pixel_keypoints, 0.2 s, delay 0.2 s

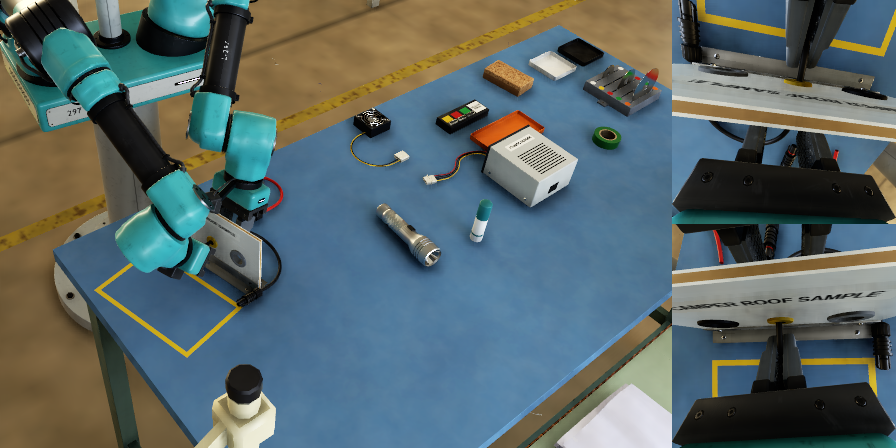R -244 57 1382, 25 18 95, 86 41 -30, 4. L -191 7 1424, -25 83 51, -79 -48 39, 34. Camera 1081, 9 -71 -70

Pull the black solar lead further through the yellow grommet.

R306536488337557486345565486 L413402496390476496412497496
